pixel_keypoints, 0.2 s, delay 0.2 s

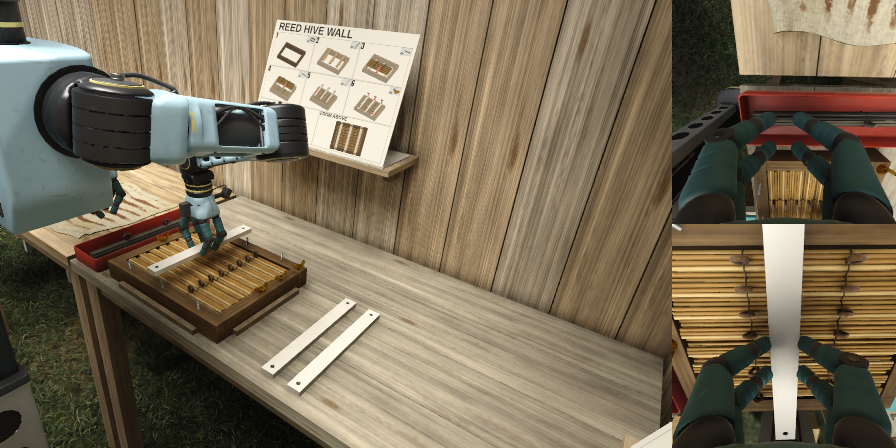R -319 50 1077, -6 90 43, 82 29 -50, 23, tips 19 -19 130, 19 21 131, -19 21 131, -19 -19 130. L -595 -38 1143, -7 90 44, 57 -32 76, 16, tips 19 16 131, 19 -16 131, -19 -16 131, -19 16 131. Base. Camera 633, 7 -90 -44

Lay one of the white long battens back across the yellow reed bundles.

R343450535344514531352519538t500520492i500468484m500469485r500530485 L260410500276472502259481497t500500500i500499500m500500500r500500500 B500500500
